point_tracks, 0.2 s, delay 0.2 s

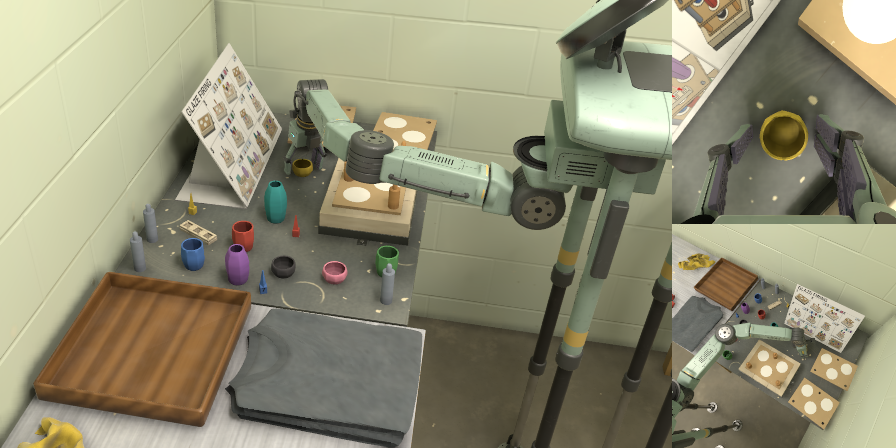R -92 -162 2140, -13 68 72, 87 -27 41, 78. Base. Camera 1158, 3 -81 -59
0: (306.2, 130.4, 2.054)
1: (285.6, 168.2, 2.120)
2: (317.2, 159.8, 2.160)
base: (0.000, 0.000, 0.000)

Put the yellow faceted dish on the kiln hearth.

0: (306.1, 130.7, 2.054)
1: (290.1, 167.3, 2.126)
2: (312.6, 161.2, 2.155)
